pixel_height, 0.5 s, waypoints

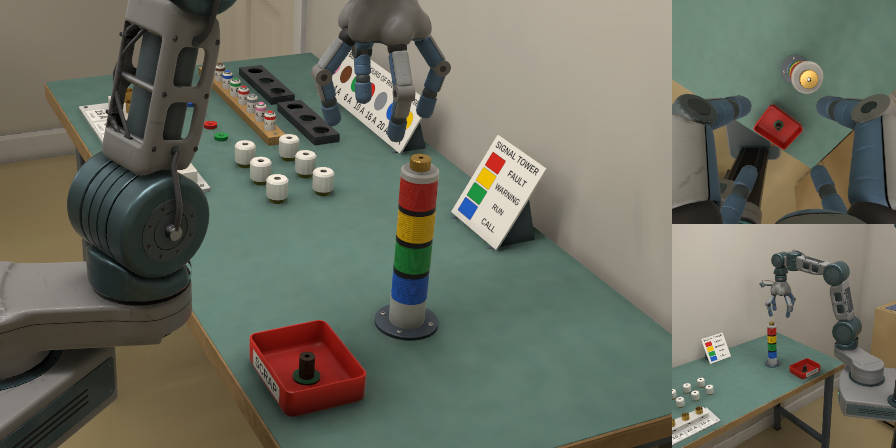R 77 517 1291, 1 100 0, 30 0 -95, 100, tips 0 -60 158, 59 0 158, 0 59 157, -59 0 157. Base. Camera 852, 2 47 88, 100 -5 0

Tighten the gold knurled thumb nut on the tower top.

R339106348499500501501t500500500i501500500m500501500r499500500 B500500500
